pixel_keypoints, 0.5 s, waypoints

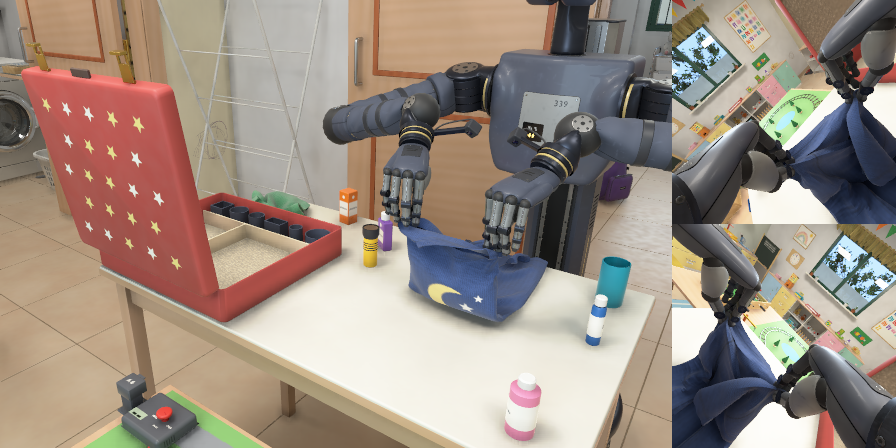R 136 -10 976, -7 99 13, -27 11 -96, 0, tips 16 36 124, 22 50 126, 5 51 127, -13 47 121, -28 49 109. L 253 31 879, -22 95 24, 82 5 57, 0, tips 15 -38 124, 22 -50 126, 2 -47 125, -13 -47 122, -28 -49 109. Base. Camera 533, 0 -92 -38

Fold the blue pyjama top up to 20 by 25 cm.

R582388501577487501575489501t504539480i497476488m500486492r500500501l500501500 L679418501660526501652525501t505461479i495524488m503510495l500499500 B408500500
